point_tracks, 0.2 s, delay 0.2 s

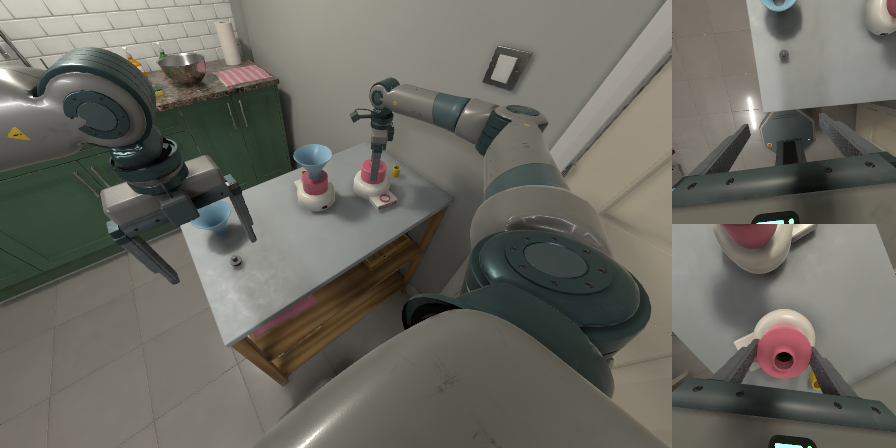R 139 -203 866, 0 65 76, 13 -75 65, 90. L -217 52 417, 0 66 75, 79 -47 41, 128. Base. Camera 618, 0 -66 -76
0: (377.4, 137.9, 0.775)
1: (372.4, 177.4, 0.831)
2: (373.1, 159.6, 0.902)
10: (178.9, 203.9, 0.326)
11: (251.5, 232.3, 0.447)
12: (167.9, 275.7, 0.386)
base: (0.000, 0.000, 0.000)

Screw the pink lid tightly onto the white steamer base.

0: (377.4, 138.4, 0.776)
1: (369.4, 178.9, 0.827)
2: (375.9, 159.1, 0.907)
10: (178.9, 203.6, 0.326)
11: (251.5, 232.2, 0.447)
12: (167.8, 275.5, 0.387)
